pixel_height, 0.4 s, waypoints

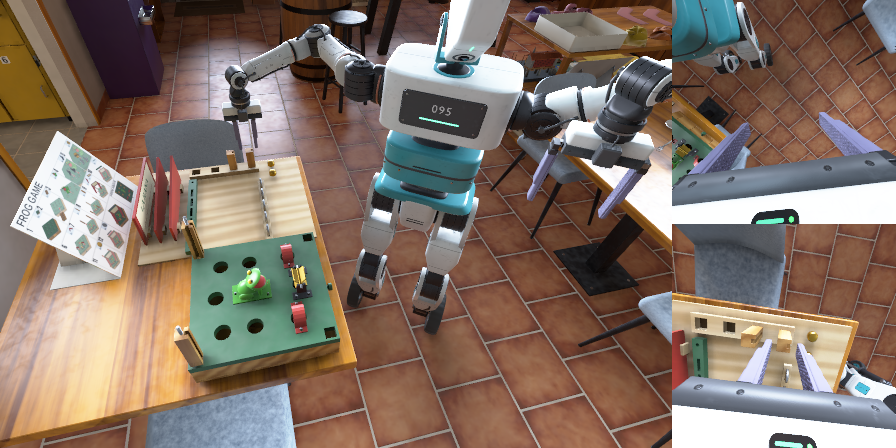R -310 817 1170, 0 100 0, 97 0 23, 45. L 493 521 564, 0 100 0, 93 0 -36, 128. Base. Camera 939, 2 73 69, 100 -2 0

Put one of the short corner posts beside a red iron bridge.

R249155071500502500500 L567201419 B500500500
